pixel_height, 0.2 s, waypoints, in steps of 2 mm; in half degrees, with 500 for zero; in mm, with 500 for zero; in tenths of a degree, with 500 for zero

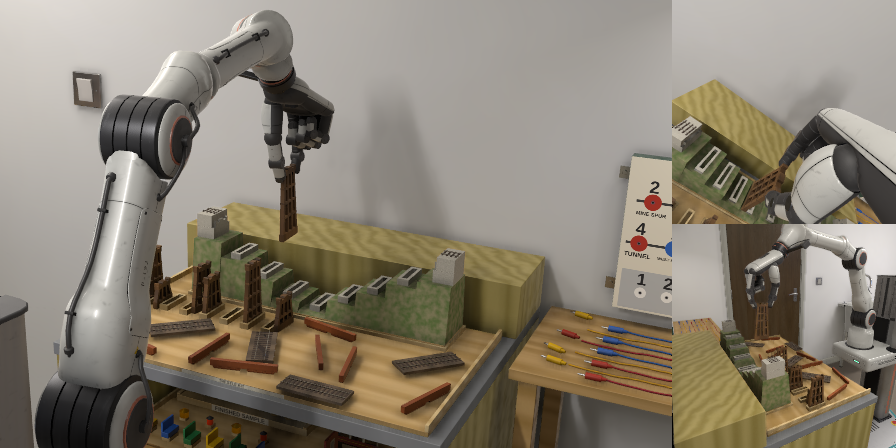R -75 428 1691, 1 100 4, 43 -5 90, 23, tips 21 35 176, 22 95 178, 9 64 89, -15 60 80, -31 60 73. Base. Camera 1597, 1 30 95, 100 -3 0

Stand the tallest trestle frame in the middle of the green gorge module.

R310175576503500499485t502519495i503481495m500500500r500500500l501500501 B500500500
